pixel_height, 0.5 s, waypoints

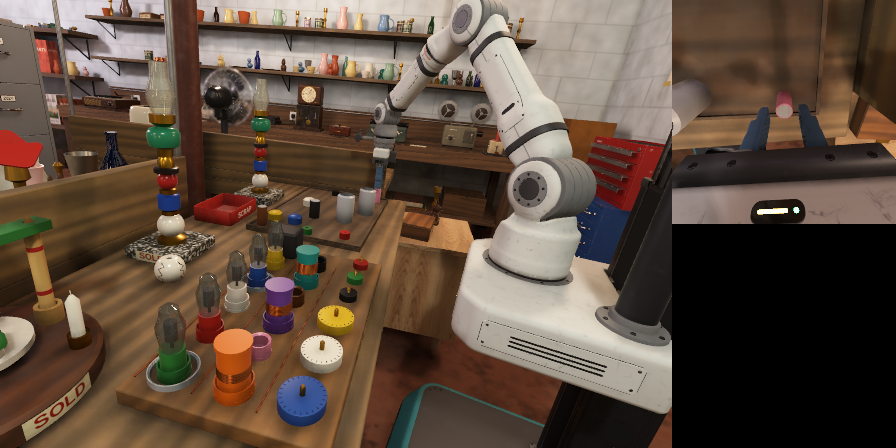R 167 263 1140, 0 100 0, 25 0 97, 34. Camera 340, 3 35 94, 100 -9 0

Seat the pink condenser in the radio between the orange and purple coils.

R376192045500501500500
